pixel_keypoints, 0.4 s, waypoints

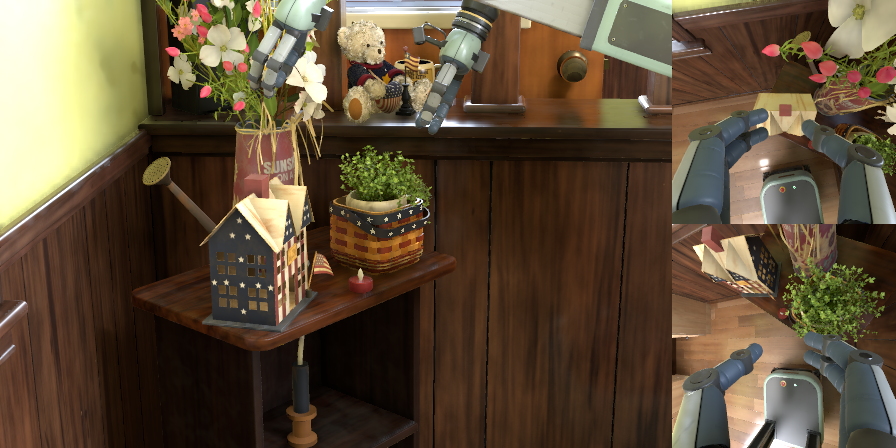R 146 -166 1774, -43 90 1, 11 4 99, 46, tips 0 -33 145, 12 30 146, -12 30 146. L -92 -202 1588, -39 83 40, 34 -28 90, 36, tips 0 28 144, 12 -25 145, -12 -25 145. Camera 1361, -2 -96 -30

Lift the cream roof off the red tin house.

R595293443549397471572393468t500500500i500501500m500501500 L462179506438286508421298503t500504502i500494502m500494502
